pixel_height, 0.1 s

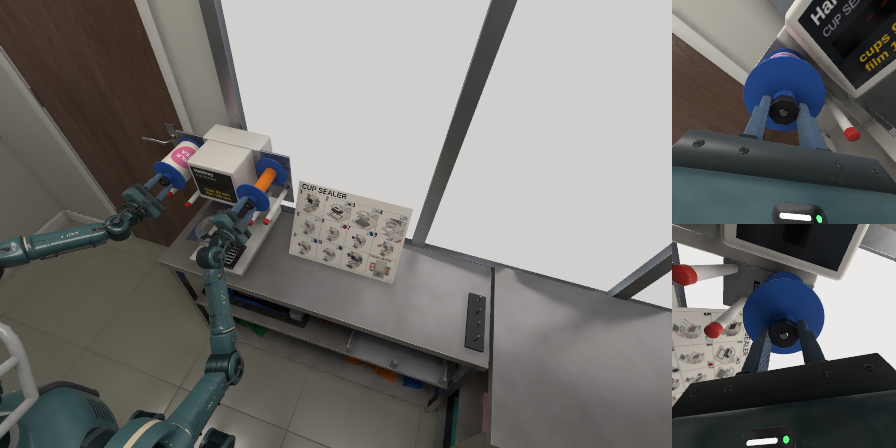R -255 762 714, 32 0 95, -45 -88 15, 35. L -549 762 812, 31 0 95, 45 88 -15, 35. Base. Camera 1077, 2 76 64, 100 -3 0

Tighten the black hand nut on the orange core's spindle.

R247204315500500501493 L163181315500500501494 B500500500
